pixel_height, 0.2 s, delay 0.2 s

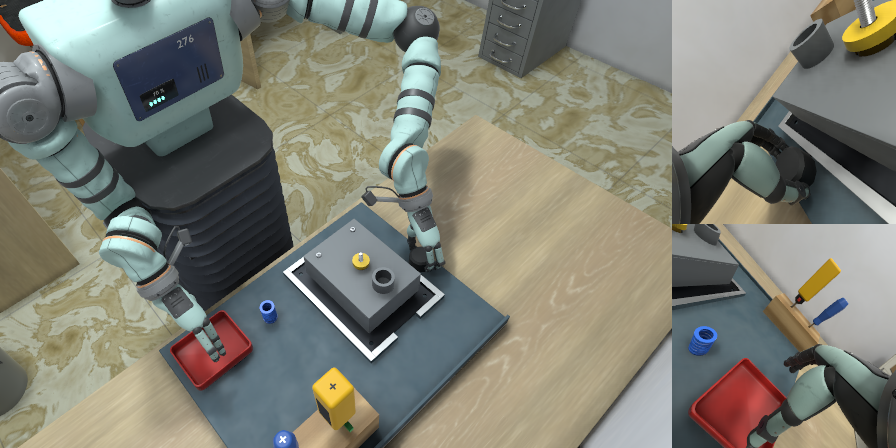R -268 774 374, 0 100 0, 66 0 -75, 81, tips 13 -10 103, 18 89 104, 3 90 105. L 127 837 559, 0 100 0, -51 0 86, 43, tips 14 -11 105, 18 -67 105, 4 -65 105. Base. Camera 877, -4 79 61, 100 5 0

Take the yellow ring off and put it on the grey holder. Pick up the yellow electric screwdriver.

R202332103 L421255040500500500514t499506500i500494500m500492500 B500500500
